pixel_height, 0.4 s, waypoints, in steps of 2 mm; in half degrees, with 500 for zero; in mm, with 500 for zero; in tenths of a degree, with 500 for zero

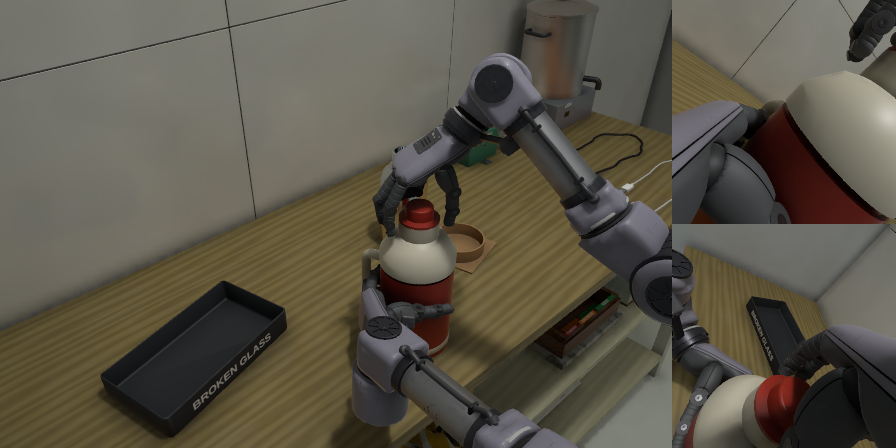R 104 470 703, 0 100 0, -99 0 -13, 73, tips 15 3 124, 25 91 125, 5 90 125, -11 40 66, -27 38 59. L 100 599 700, 71 18 69, 70 1 -72, 96, tips 15 17 121, 26 -108 121, 5 -107 124, -16 -108 121, -40 -101 103. Base. Camera 1484, -2 56 83, 100 4 0

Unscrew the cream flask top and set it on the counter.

R418221506500594500498t500500500i500498500m500500500r500500500l500500501 L414289442500500499499t500472506i509513503m501515501r496509502l490503500 B500500500
